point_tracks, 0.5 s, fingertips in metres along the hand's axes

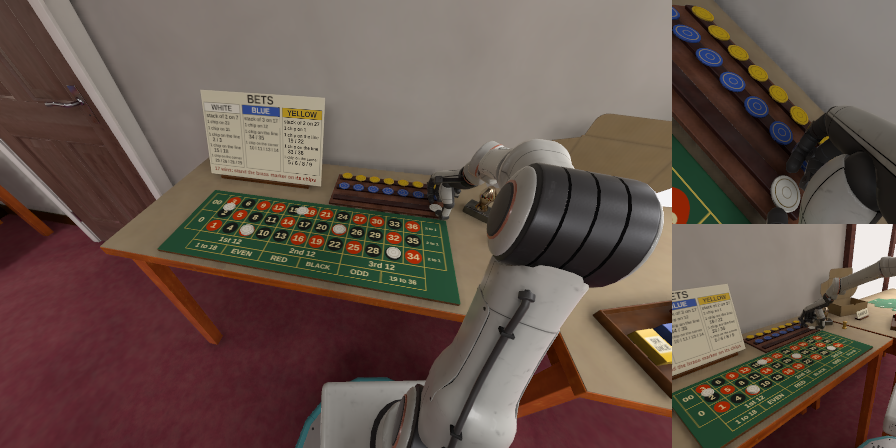R 349 -53 856, 0 72 69, -6 -69 72, 29, tips 23 32 155, 23 102 156, 9 62 106, -14 57 94, -30 55 85. Base. Camera 565, 0 -73 -69
0: (443.8, 179.5, 0.773)
1: (435.8, 212.7, 0.839)
2: (431.0, 203.8, 0.874)
3 thumb: (0.023, 0.032, 0.155)
4 index: (0.023, 0.102, 0.156)
5 middle: (0.009, 0.062, 0.106)
6 ring: (-0.014, 0.057, 0.094)
7 little: (-0.030, 0.055, 0.085)
base: (0.000, 0.000, 0.000)

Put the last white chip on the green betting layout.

0: (443.6, 179.7, 0.774)
1: (435.2, 212.1, 0.842)
2: (431.2, 204.6, 0.872)
3 thumb: (0.023, 0.034, 0.154)
4 index: (0.023, 0.099, 0.155)
5 middle: (0.009, 0.062, 0.105)
6 ring: (-0.014, 0.058, 0.093)
7 little: (-0.030, 0.056, 0.085)
